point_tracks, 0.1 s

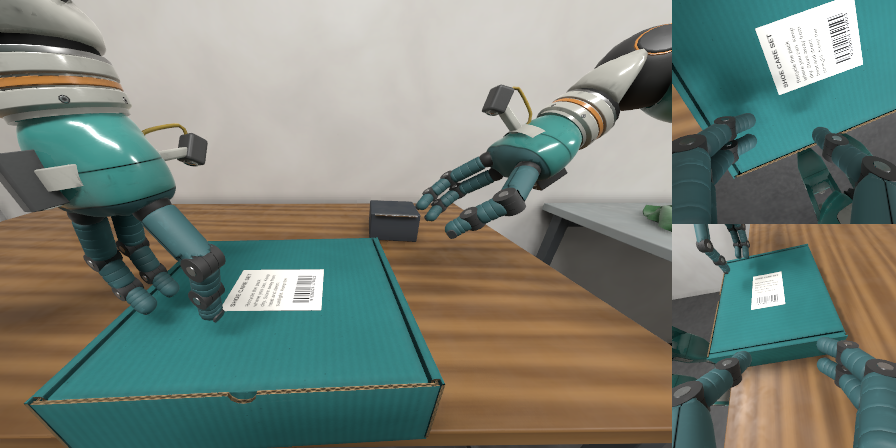R 135 -11 283, -75 62 24, 4 -31 95, 65, tips 0 -42 145, 12 40 147, -12 41 146. L -141 66 202, 14 89 43, 92 4 -38, 56, tips 0 37 145, 12 -36 147, -12 -35 146. Base. Head 0 24. Camera 1075, 0 -91 -40
0: (533.2, 148.1, 0.255)
1: (458.2, 225.0, 0.243)
2: (429.8, 205.9, 0.324)
3: (0.000, -0.042, 0.145)
4: (0.012, 0.040, 0.147)
5: (-0.012, 0.041, 0.146)
10: (100.3, 160.9, 0.150)
11: (208.2, 303.3, 0.187)
12: (152.7, 289.3, 0.216)
13: (0.000, 0.037, 0.145)
14: (0.012, -0.036, 0.147)
15: (-0.012, -0.035, 0.146)
base: (0.000, 0.000, 0.000)
head: (0.000, 0.416)

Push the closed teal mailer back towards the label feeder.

0: (562.3, 141.9, 0.247)
1: (486.7, 221.3, 0.234)
2: (449.9, 202.7, 0.316)
4: (0.012, 0.041, 0.147)
5: (-0.012, 0.042, 0.147)
10: (42.9, 166.9, 0.139)
11: (162.3, 321.5, 0.173)
12: (118.8, 297.5, 0.208)
14: (0.012, -0.037, 0.147)
